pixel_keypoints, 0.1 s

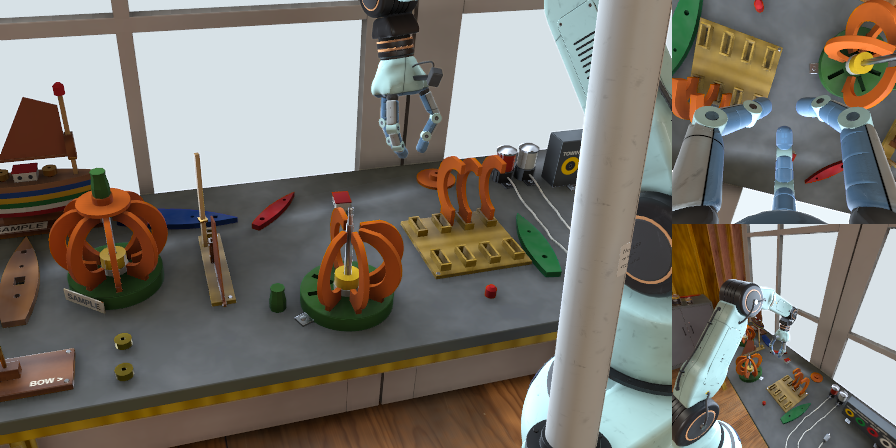R 121 -131 1158, 15 95 27, -99 16 -2, 29, tips 0 -23 146, 19 11 146, -19 12 146. Base. Camera 737, 3 -83 -55

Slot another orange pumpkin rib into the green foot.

R578271552601370543575377537t500500500i499500500m501499500 B500500500
